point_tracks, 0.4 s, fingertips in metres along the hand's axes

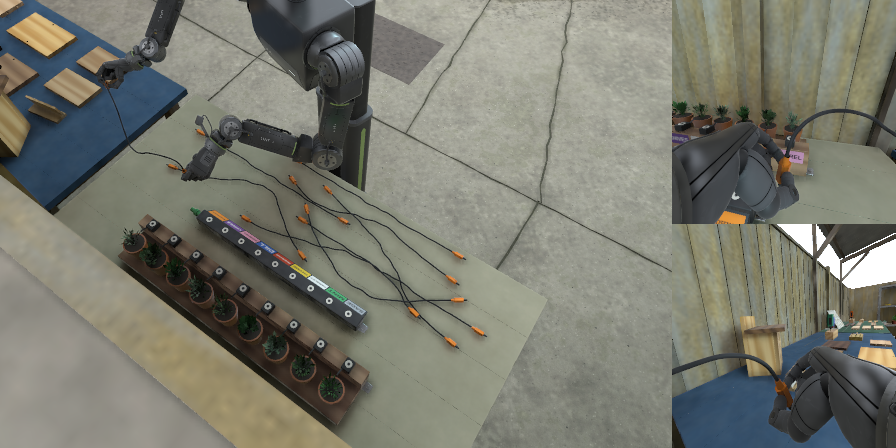R -767 -457 1601, -42 89 19, -91 -41 -7, 3, tips 15 28 90, 15 49 92, 5 38 53, -8 37 47, -18 35 43. L -450 -146 1421, -73 37 58, 11 -77 62, 3, tips 14 -28 91, 15 -49 91, 5 -38 53, -9 -36 47, -18 -35 43. Base. Camera 1314, 0 -50 -87
0: (117.1, 51.8, 1.579)
1: (108.3, 87.7, 1.602)
2: (101.8, 84.7, 1.600)
3 thumb: (0.015, 0.028, 0.090)
4 index: (0.015, 0.049, 0.092)
5 middle: (0.005, 0.038, 0.053)
6 ring: (-0.008, 0.037, 0.047)
7 little: (-0.018, 0.035, 0.043)
10: (206.1, 155.6, 1.352)
11: (184.2, 171.1, 1.429)
12: (181.8, 176.6, 1.414)
13 thumb: (0.014, -0.028, 0.091)
14 index: (0.015, -0.049, 0.091)
15 middle: (0.005, -0.038, 0.053)
16 ring: (-0.009, -0.036, 0.047)
17 little: (-0.018, -0.035, 0.043)
base: (0.000, 0.000, 0.000)

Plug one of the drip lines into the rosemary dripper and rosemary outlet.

0: (116.8, 52.4, 1.577)
1: (107.6, 88.1, 1.601)
2: (102.0, 85.5, 1.599)
3 thumb: (0.015, 0.035, 0.087)
4 index: (0.016, 0.042, 0.088)
6 ring: (-0.008, 0.036, 0.047)
10: (206.0, 156.6, 1.351)
11: (183.9, 172.4, 1.427)
12: (181.9, 177.2, 1.415)
13 thumb: (0.015, -0.034, 0.088)
14 index: (0.016, -0.044, 0.089)
16 ring: (-0.009, -0.036, 0.046)
base: (0.005, 0.011, 0.189)
